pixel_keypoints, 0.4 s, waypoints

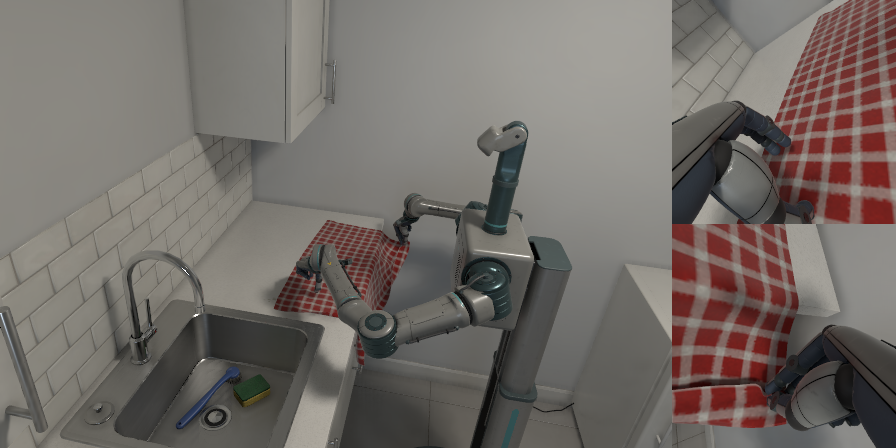R 280 73 1995, 21 88 42, -48 -29 83, 0, tips 17 43 122, 26 49 119, 7 49 124, -8 28 65, -17 31 56. L -78 193 1619, -9 81 58, 38 57 -73, 60, tips 15 -10 122, 24 -85 123, 7 -85 123, -8 -32 78, -18 -32 70. Camera 1881, 5 -88 -47

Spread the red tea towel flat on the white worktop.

R562486500t503530482i493488494m497484490r500500499l501500501 L478551506480605504471579508t500500500i500500501r500500499l500500500
